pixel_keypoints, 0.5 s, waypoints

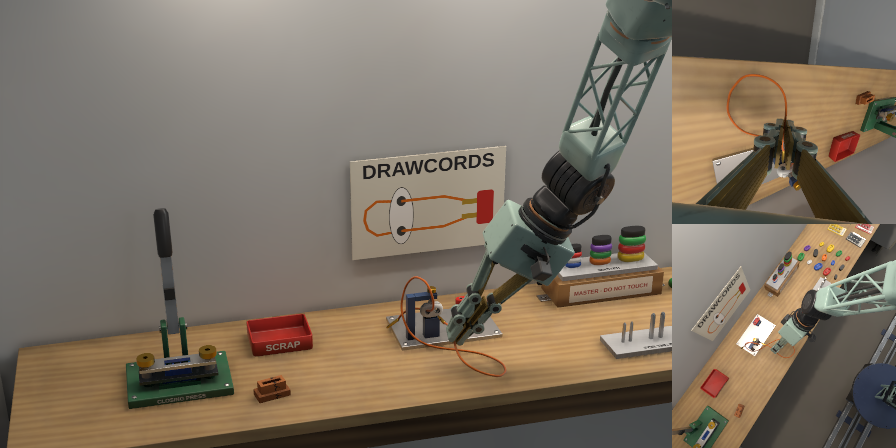R 213 180 1832, -50 74 45, -87 -40 -30, 3. Camera 1846, -3 -91 -41

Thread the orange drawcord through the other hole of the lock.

R659571505624648504616643505
